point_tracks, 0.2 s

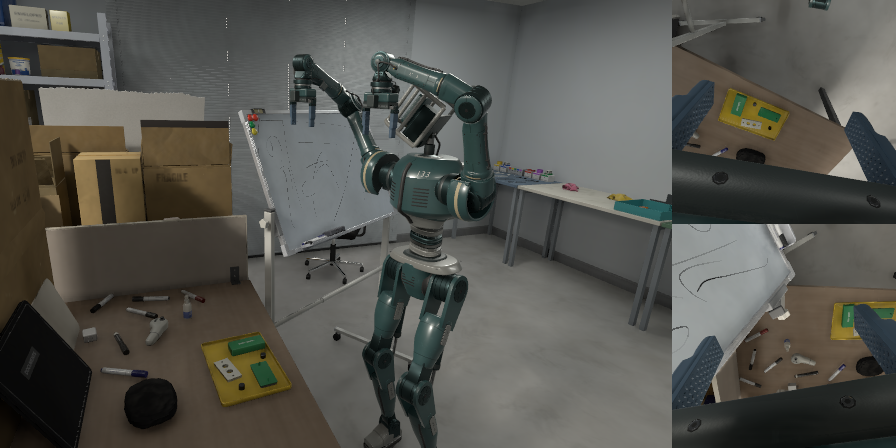R -126 -379 1609, -4 96 28, 62 24 -75, 110. L 135 -291 1367, -4 96 28, 62 24 -75, 110. Base. Camera 809, 4 -96 -28
0: (301.8, 88.0, 1.575)
1: (291.8, 120.5, 1.657)
2: (311.3, 122.8, 1.560)
10: (380.2, 92.0, 1.333)
11: (392.3, 133.3, 1.318)
12: (363.8, 129.8, 1.415)
base: (0.000, 0.000, 0.000)

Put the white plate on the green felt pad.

0: (301.6, 88.0, 1.574)
1: (291.6, 120.5, 1.656)
2: (311.1, 122.9, 1.559)
10: (380.0, 92.1, 1.332)
11: (392.1, 133.4, 1.317)
12: (363.7, 129.8, 1.414)
base: (0.049, 0.032, 0.011)
